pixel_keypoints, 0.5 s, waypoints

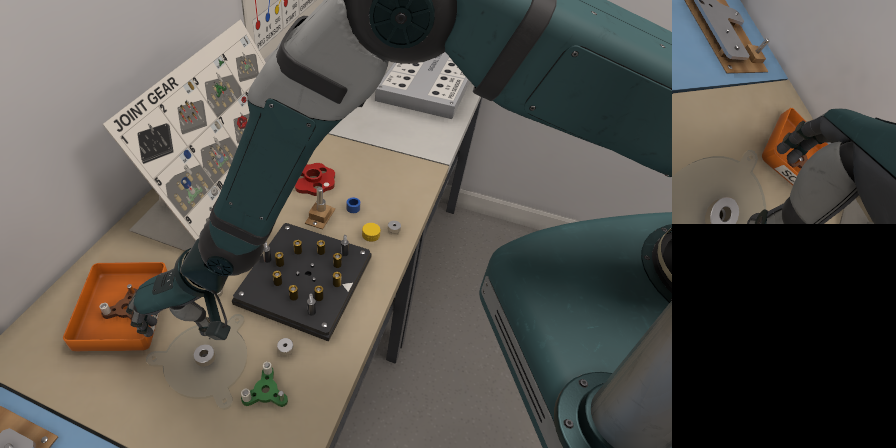R -240 154 759, -1 62 79, -100 -7 5, 69, tips 15 5 124, 24 89 126, 6 88 126. Base. Camera 733, 1 -70 -72

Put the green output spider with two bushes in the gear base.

R409673447452730453388728450t500499500i500500500m500500500 B500500500
